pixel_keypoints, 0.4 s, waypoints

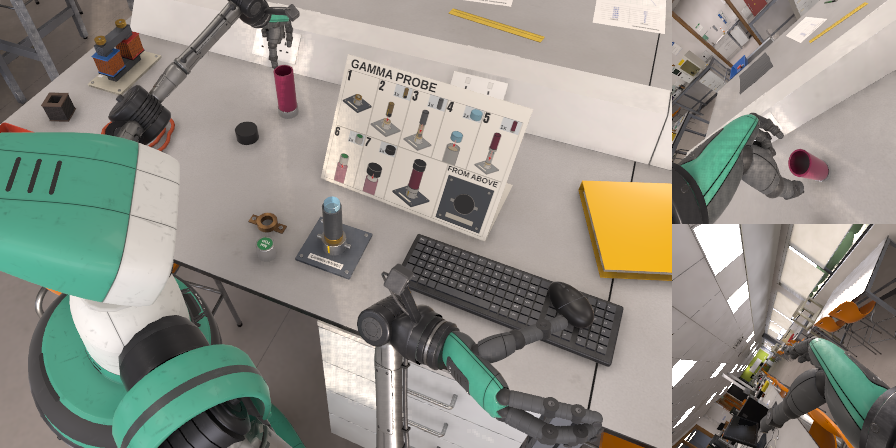R 252 156 610, 98 -15 -15, 0 71 -70, 96, tips 15 -12 123, 21 106 124, 4 106 125, -13 107 122, -28 104 102. L -134 -425 1413, 5 63 77, -35 74 -58, 50, tips 15 -2 125, 15 -91 125, 7 -43 74, -10 -40 66, -22 -39 60. Base. Camera 1019, -4 -63 -78

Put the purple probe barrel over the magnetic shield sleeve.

R621734500 L439185511440262511451240510t500500500i500500500m500500499r500500500l500500500 B500500500
